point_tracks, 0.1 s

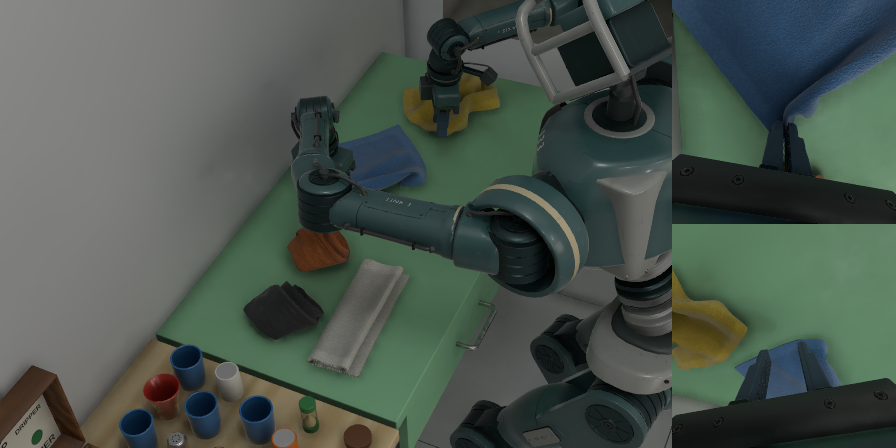R 206 -197 2074, 1 68 74, 7 73 -68, 34. L -13 -55 2037, 12 68 72, 87 28 -41, 4. Base. Camera 2174, -8 -72 -68
0: (443.4, 76.1, 1.986)
1: (437.4, 114.3, 2.092)
2: (441.0, 132.7, 2.055)
10: (320.5, 149.1, 1.951)
11: (333.9, 196.2, 2.032)
12: (323.0, 192.7, 2.042)
base: (0.000, 0.000, 0.000)

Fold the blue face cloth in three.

0: (437.9, 80.0, 1.984)
1: (435.4, 118.3, 2.090)
2: (434.8, 136.7, 2.054)
10: (320.5, 149.2, 1.951)
11: (332.9, 195.9, 2.033)
12: (324.0, 193.1, 2.041)
